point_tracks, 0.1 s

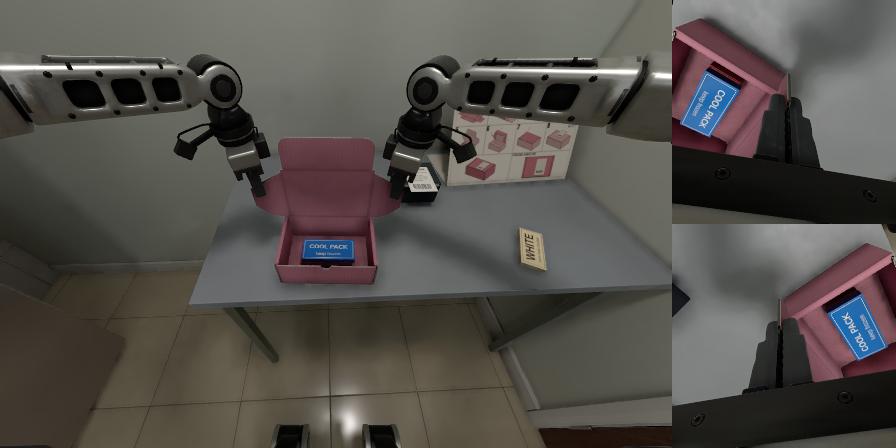R 128 -69 501, -6 64 77, -40 69 -60, 2. L -164 -74 505, 6 63 77, -36 -71 61, 2. Base. Head 0 49. Camera 512, 0 -66 -75
0: (413.4, 139.1, 0.409)
1: (396.8, 187.4, 0.508)
2: (394.2, 193.7, 0.495)
10: (236.7, 137.0, 0.413)
11: (257.4, 185.3, 0.512)
12: (259.1, 191.7, 0.499)
base: (0.000, 0.000, 0.000)
head: (0.001, 0.849)

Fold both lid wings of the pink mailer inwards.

0: (410.1, 143.2, 0.400)
1: (395.2, 191.7, 0.499)
2: (390.3, 196.7, 0.488)
10: (239.9, 140.7, 0.405)
11: (258.7, 189.5, 0.503)
12: (262.8, 194.6, 0.492)
